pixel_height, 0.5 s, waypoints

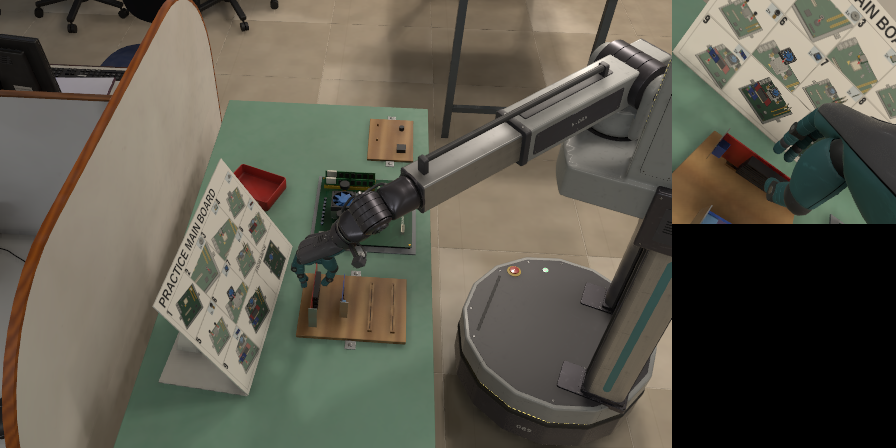R -50 1137 958, -2 100 -1, -100 -2 8, 28, tips 15 26 122, 24 70 123, 6 69 123, -9 32 78, -18 32 70. Base. Camera 1228, 0 71 71, 100 0 0

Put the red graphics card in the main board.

R315286065500500501501t500500499i500500500m500500500r500500499l500500500 B500500500
